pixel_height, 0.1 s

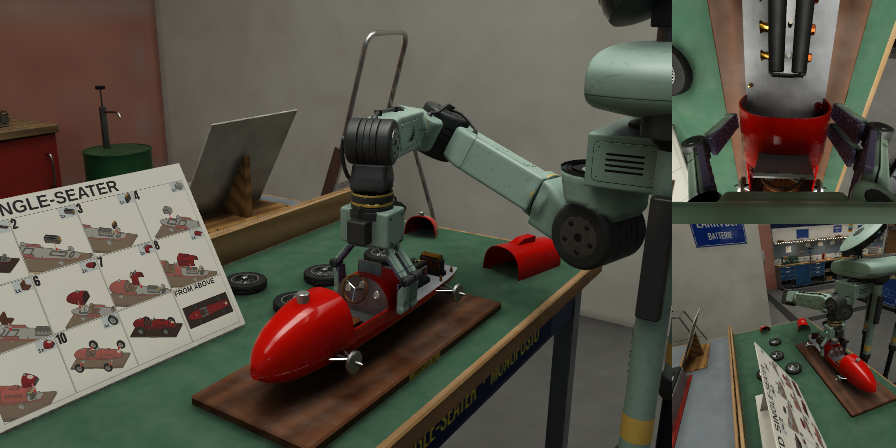R 51 424 1006, 0 100 0, 82 0 -57, 109. Base. Camera 508, 0 29 96, 100 1 0

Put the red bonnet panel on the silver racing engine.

R371297085500500500505 B500500500
